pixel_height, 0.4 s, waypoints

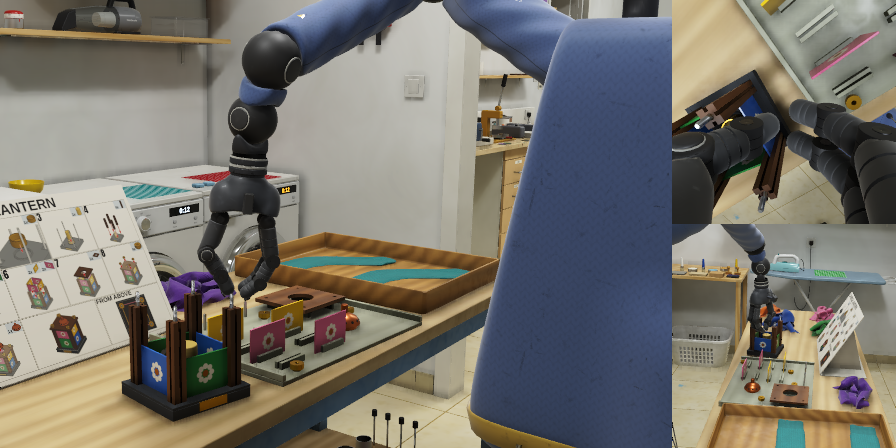R -152 349 1292, -9 100 -2, 97 9 21, 7, tips 0 -15 176, 15 14 178, -15 14 178. Camera 506, 0 19 98, 100 -2 0

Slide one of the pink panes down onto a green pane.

R257291131500559492499t500500500i500499500m500500500
